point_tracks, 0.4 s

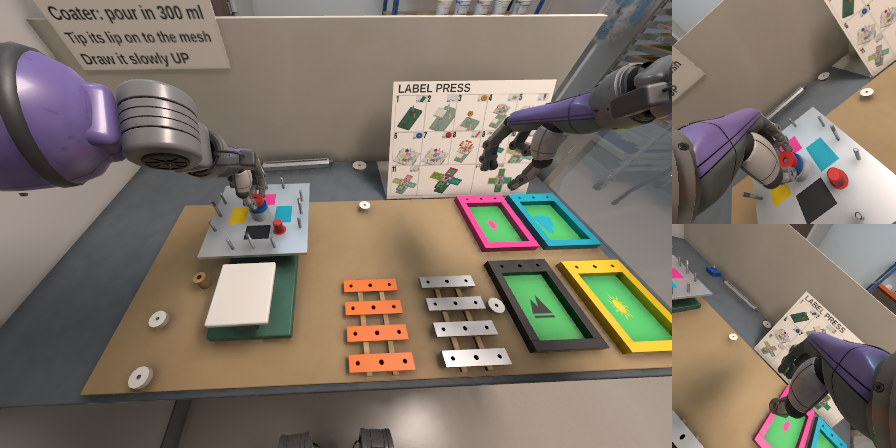R 285 -88 384, 0 65 76, -30 -73 62, 39, tips 15 20 124, 24 74 125, 6 73 125, -10 40 66. L -164 -51 451, -1 65 76, -4 76 -65, 21, tips 16 -29 124, 24 -65 125, 6 -65 125, -10 -40 63. Base. Head -3 50. Camera 463, 0 -65 -76
0: (553.2, 95.6, 0.293)
1: (515.1, 182.0, 0.365)
2: (488.9, 161.8, 0.402)
3: (0.015, 0.020, 0.124)
4: (0.024, 0.074, 0.125)
5: (0.006, 0.073, 0.125)
6: (-0.010, 0.040, 0.066)
10: (233.4, 142.5, 0.360)
11: (250.7, 204.6, 0.438)
12: (256.3, 190.7, 0.464)
13: (0.016, -0.029, 0.124)
14: (0.024, -0.065, 0.125)
15: (0.006, -0.065, 0.125)
16: (-0.010, -0.040, 0.063)
base: (0.000, 0.000, 0.000)
head: (-0.044, 0.868)

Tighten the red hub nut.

0: (552.7, 95.4, 0.293)
1: (514.8, 181.8, 0.366)
2: (488.7, 161.7, 0.402)
3: (0.015, 0.019, 0.124)
4: (0.024, 0.073, 0.125)
5: (0.006, 0.074, 0.125)
6: (-0.010, 0.040, 0.067)
10: (232.4, 142.3, 0.360)
11: (247.3, 200.6, 0.445)
12: (258.2, 194.0, 0.458)
13: (0.017, -0.058, 0.113)
14: (0.021, -0.050, 0.121)
15: (0.006, -0.050, 0.119)
16: (-0.010, -0.041, 0.058)
